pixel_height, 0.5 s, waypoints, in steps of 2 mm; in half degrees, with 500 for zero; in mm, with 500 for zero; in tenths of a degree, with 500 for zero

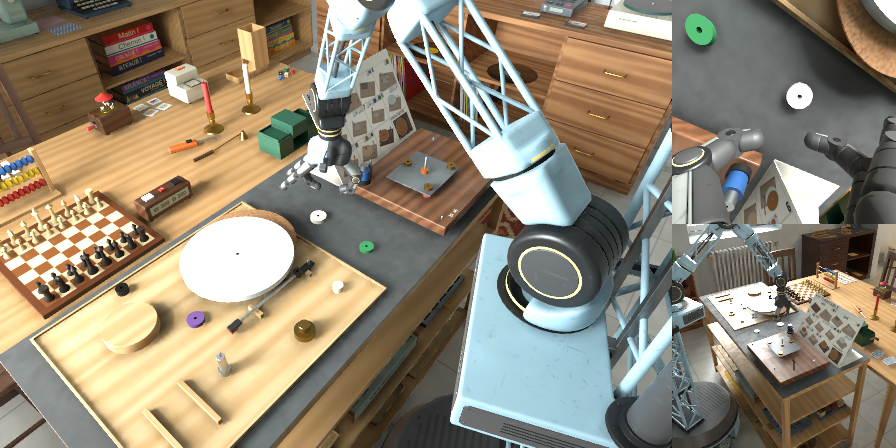R -25 807 1036, -1 100 1, -98 -2 22, 49, tips 0 -37 159, 30 125 157, 0 35 161, -30 125 157. Base. Camera 1709, -1 67 74, 100 1 0

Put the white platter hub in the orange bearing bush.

R318207430500513501501t500500500i500499500m500500500r500500500 B500500500
